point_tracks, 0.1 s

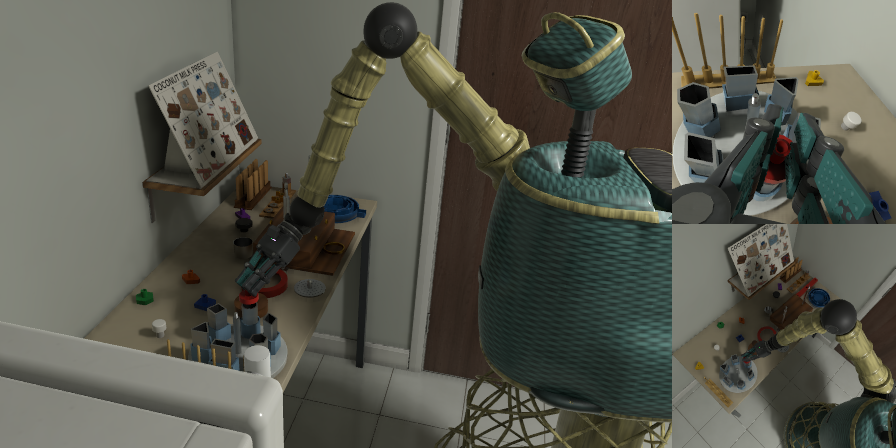R -210 143 1550, -60 76 -25, -70 -34 63, 15. Camera 1005, 2 -89 -46
0: (278.7, 244.0, 1.580)
1: (252.4, 285.3, 1.539)
2: (243.4, 279.5, 1.561)

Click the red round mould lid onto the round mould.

0: (279.3, 246.1, 1.582)
1: (252.2, 286.9, 1.543)
2: (244.9, 282.1, 1.562)
